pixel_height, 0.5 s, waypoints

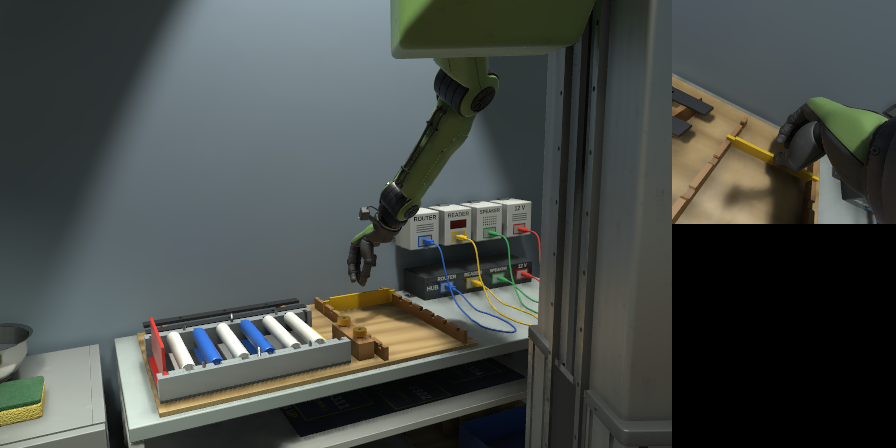R 46 355 1251, -16 98 -7, -41 0 91, 14, tips 15 32 125, 24 61 125, 7 61 125, -10 40 66. Base. Camera 437, 0 18 98, 100 3 0

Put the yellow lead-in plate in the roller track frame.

R359288056503499501504t500498500i500502500m500502500r500500500 B500500500
